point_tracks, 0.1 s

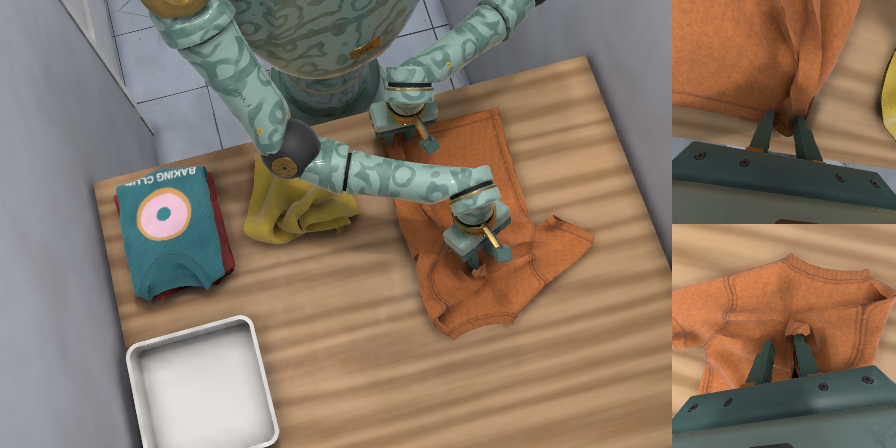R 261 57 1296, 24 52 82, -77 62 -17, 29. L 117 -166 1359, -1 28 96, -97 24 -8, 28. Base. Camera 1302, -1 -25 -97
0: (474.9, 219.5, 1.198)
1: (490.2, 246.2, 1.300)
2: (470.4, 263.2, 1.292)
10: (403.5, 107.0, 1.244)
11: (385.1, 137.8, 1.357)
12: (409.5, 131.8, 1.361)
base: (0.000, 0.000, 0.000)

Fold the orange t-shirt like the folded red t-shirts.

0: (480.3, 213.1, 1.202)
1: (498.3, 240.5, 1.302)
2: (478.0, 257.1, 1.296)
10: (412.6, 105.1, 1.245)
11: (395.1, 135.6, 1.359)
12: (419.5, 129.3, 1.362)
